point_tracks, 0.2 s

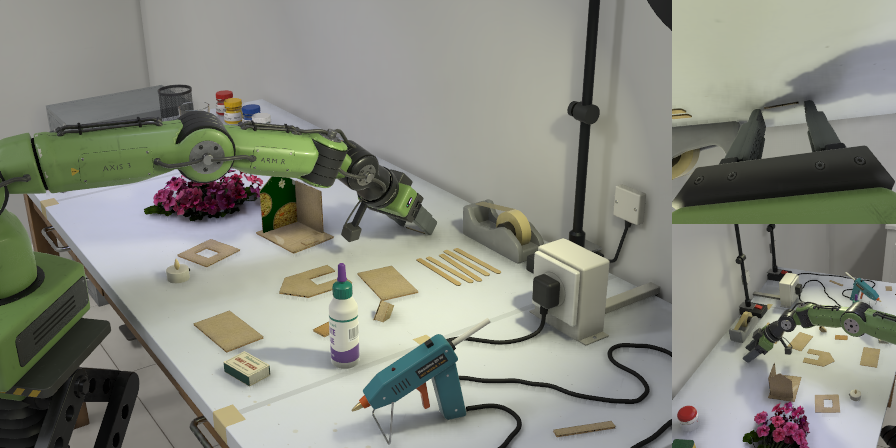R 142 -5 1646, 52 40 76, -73 -25 63, 51. Camera 686, -4 -91 -41
0: (382.5, 191.6, 1.555)
1: (430.5, 225.2, 1.624)
2: (399.1, 215.3, 1.669)

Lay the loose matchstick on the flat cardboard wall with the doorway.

0: (383.0, 192.2, 1.555)
1: (430.1, 225.5, 1.625)
2: (399.8, 216.1, 1.668)
